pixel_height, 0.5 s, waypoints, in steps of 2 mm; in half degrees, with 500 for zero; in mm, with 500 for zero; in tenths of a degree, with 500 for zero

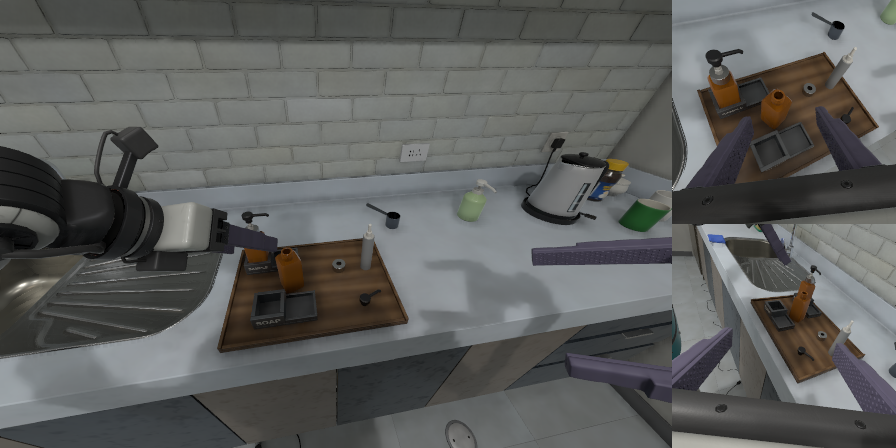R 250 218 148, -82 43 37, 38 -7 92, 128. L -153 266 291, 31 72 62, 95 -24 -20, 80. Base. Camera 1365, 0 60 80, 100 0 0

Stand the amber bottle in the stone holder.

R560300574500500500500 L281249522477441518500 B500500500
